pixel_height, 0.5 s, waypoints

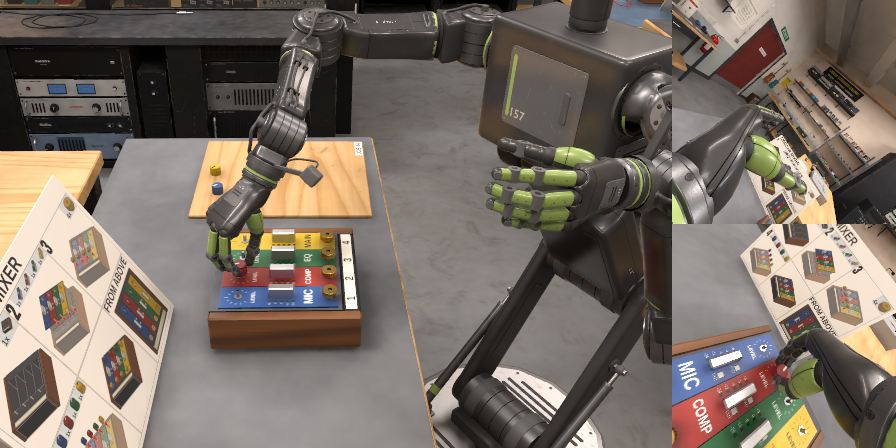R -144 678 902, 2 100 -1, -78 1 -63, 16, tips 15 32 124, 23 61 125, 6 64 125, -10 41 57, -21 40 52. L 195 363 676, -95 -9 29, 28 13 95, 96, tips 15 12 123, 21 -106 124, 4 -106 125, -13 -107 122, -28 -104 102. Base. Camera 782, 1 55 83, 100 -2 0

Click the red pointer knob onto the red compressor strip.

R239256116501536501485t501511497i499496499m500493498r499502498l500500500 L504161419 B500501500
